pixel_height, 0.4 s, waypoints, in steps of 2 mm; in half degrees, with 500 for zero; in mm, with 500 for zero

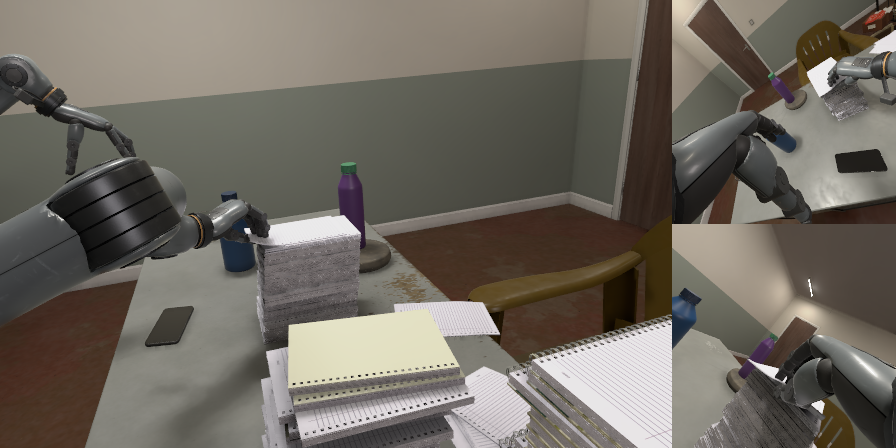R -202 330 901, 41 74 53, 46 -67 58, 3, tips 17 39 124, 25 59 125, 6 57 125, -13 56 121. L -521 171 977, 0 100 -1, -87 -1 -50, 96, tips 17 13 122, 29 -106 123, 6 -107 125, -18 -107 121. Camera 1300, -3 33 94, 100 8 0

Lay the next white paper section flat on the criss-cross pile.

R255211509500501500497t501504499i499492500m500492499r500492500 L100163564
